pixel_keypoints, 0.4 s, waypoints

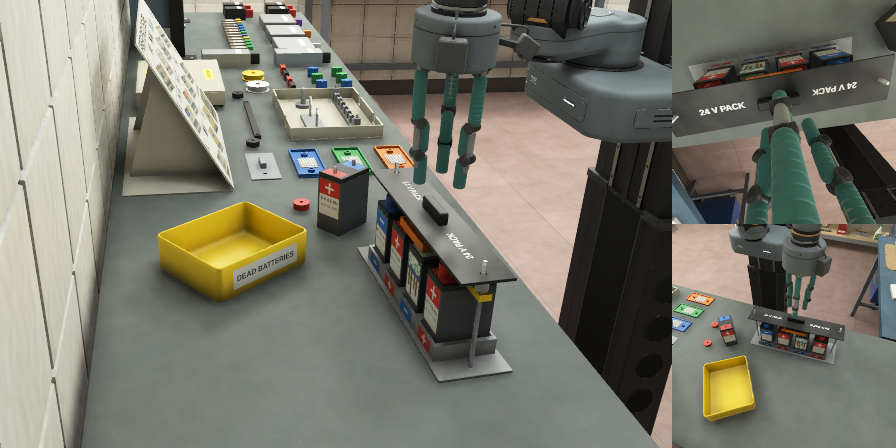R 133 -68 969, -4 89 45, -75 -33 57, 42. Camera 561, 4 -89 -45

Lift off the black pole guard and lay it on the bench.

R610336520620481517582458519
